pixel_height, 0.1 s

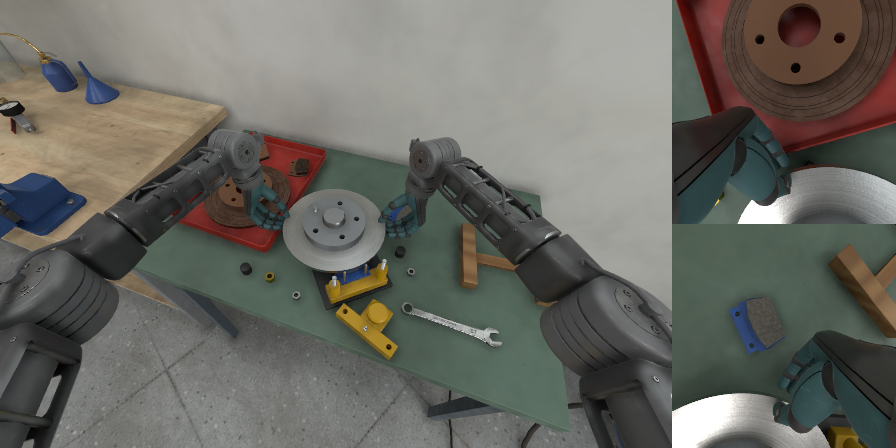R 129 556 435, -71 71 1, 70 71 -9, 19, tips 13 34 122, 19 66 125, 3 69 127, -13 70 123. L -135 553 454, 72 69 -8, 69 -73 -3, 12, tips 11 -40 121, 16 -65 125, 3 -69 126, -13 -69 122. Base. Camera 617, 0 79 61, 100 0 0

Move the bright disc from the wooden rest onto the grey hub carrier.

R386221060500500500496t501504498i500499500m500501500r500499500 L282216060499500500497t501496498i500501500m500499500r500501500 B500500500
